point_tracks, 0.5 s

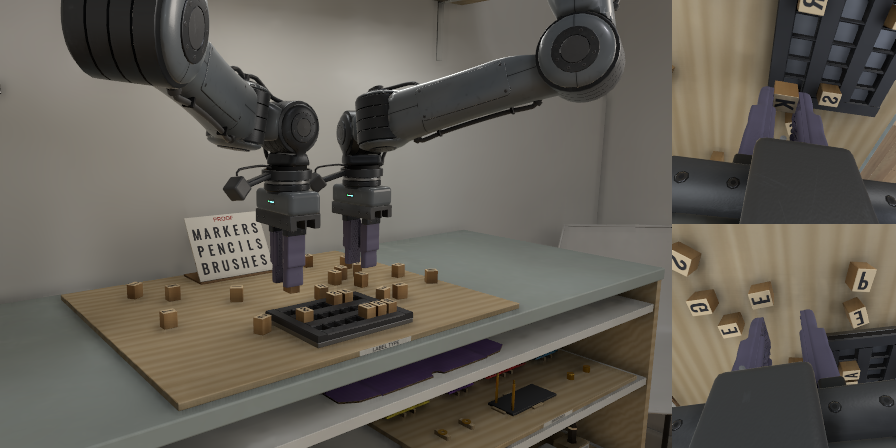R 41 57 1011, -1 99 17, 65 13 -75, 29. L -69 73 855, -1 99 17, 59 14 -79, 19. Base. Camera 296, 0 -98 -17
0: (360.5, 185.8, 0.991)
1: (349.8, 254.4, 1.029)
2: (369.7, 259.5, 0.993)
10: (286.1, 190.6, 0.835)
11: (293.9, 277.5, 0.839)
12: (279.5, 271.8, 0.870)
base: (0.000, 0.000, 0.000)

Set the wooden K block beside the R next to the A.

0: (364.0, 188.8, 1.022)
1: (353.3, 255.4, 1.060)
2: (373.0, 260.3, 1.024)
10: (319.6, 190.4, 0.857)
11: (325.2, 274.3, 0.866)
12: (313.6, 270.3, 0.889)
